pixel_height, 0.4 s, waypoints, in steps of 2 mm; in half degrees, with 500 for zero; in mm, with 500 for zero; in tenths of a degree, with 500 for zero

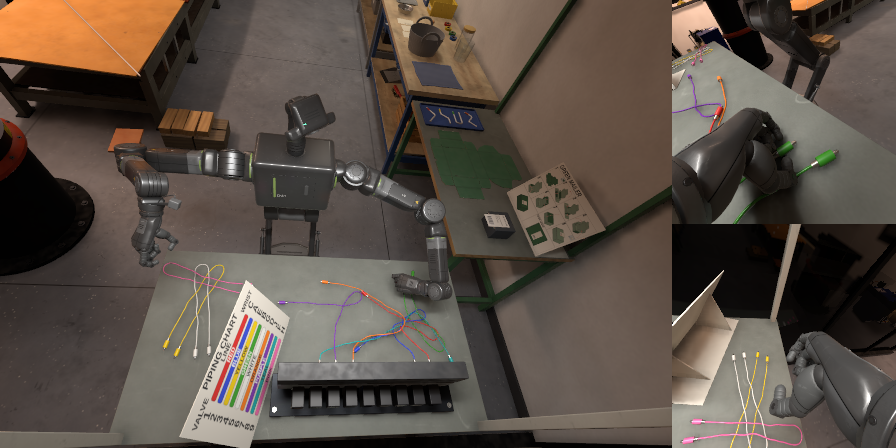R -383 887 442, 31 94 -16, -47 1 -88, 25, tips 16 19 106, 16 74 108, 6 44 74, -10 40 66, -21 39 60. L 483 1208 563, 12 93 34, 95 0 -31, 16, tips 17 -25 107, 17 -69 108, 7 -43 74, -10 -40 66, -21 -39 60. Base. Camera 2057, 12 81 57, 99 -15 0

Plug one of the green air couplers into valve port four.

R164256585500500500501t501500500i500500500m500500500r500500500l500500499 L401281423t500500499i499500500m500500500r500500499l500500500 B500500500
